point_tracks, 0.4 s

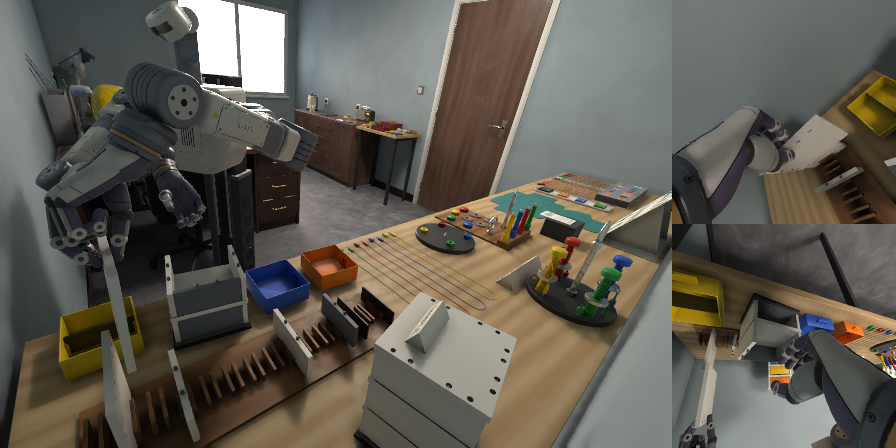R -373 -21 704, 44 41 -80, 33 75 57, 27, tips 15 25 125, 21 68 126, 4 68 126, -12 68 122, -28 71 109. L -306 38 398, 4 96 28, 82 -19 53, 5, tips 16 -37 125, 21 -58 126, 4 -56 125, -10 -40 66, -21 -39 59. Base. Camera 1314, 8 -89 -44
0: (174.8, 196.8, 0.800)
1: (169.0, 206.2, 0.690)
2: (181.8, 221.7, 0.717)
3: (0.015, 0.025, 0.125)
4: (0.021, 0.068, 0.126)
5: (0.004, 0.068, 0.126)
6: (-0.012, 0.068, 0.122)
7: (-0.028, 0.071, 0.109)
10: (79.3, 159.7, 0.365)
11: (115.9, 249.6, 0.405)
12: (92.5, 254.2, 0.392)
13: (0.016, -0.037, 0.125)
14: (0.021, -0.058, 0.126)
15: (0.004, -0.056, 0.125)
16: (-0.010, -0.040, 0.066)
17: (-0.021, -0.039, 0.059)
base: (0.000, 0.000, 0.000)

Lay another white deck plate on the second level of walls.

0: (164.5, 192.6, 0.770)
1: (152.3, 203.7, 0.659)
2: (171.7, 216.3, 0.687)
3: (0.014, 0.026, 0.125)
10: (56.7, 105.7, 0.391)
11: (86.2, 196.3, 0.427)
12: (68.5, 197.3, 0.419)
13: (0.016, -0.050, 0.121)
14: (0.021, -0.051, 0.123)
15: (0.004, -0.049, 0.121)
